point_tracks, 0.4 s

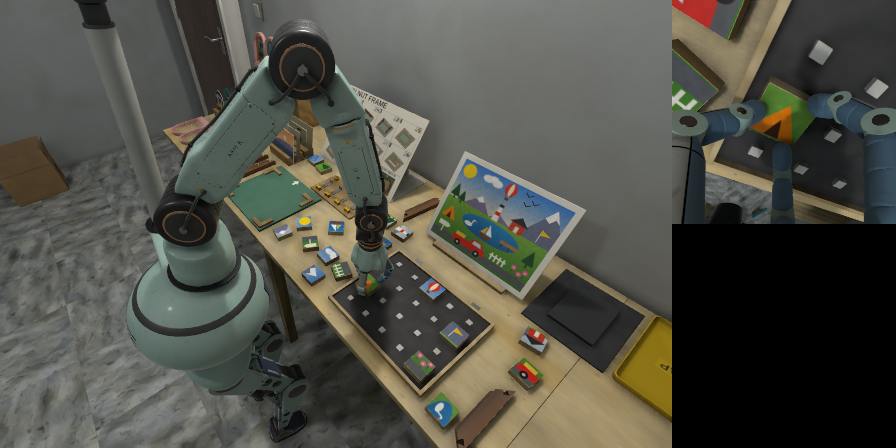R 89 155 949, 4 73 69, 61 53 -59, 43, tips 0 -26 145, 28 14 146, -28 14 146. Base. Camera 805, -4 -73 -69
0: (368.9, 250.4, 0.866)
1: (360.1, 273.1, 0.967)
2: (375.4, 287.6, 0.930)
3: (0.000, -0.026, 0.145)
4: (0.028, 0.014, 0.146)
5: (-0.028, 0.014, 0.146)
base: (0.000, 0.000, 0.000)

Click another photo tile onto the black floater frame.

0: (368.7, 249.4, 0.864)
1: (362.1, 274.2, 0.960)
2: (373.3, 284.6, 0.933)
3: (0.000, -0.024, 0.144)
4: (0.017, 0.010, 0.143)
5: (-0.017, 0.010, 0.143)
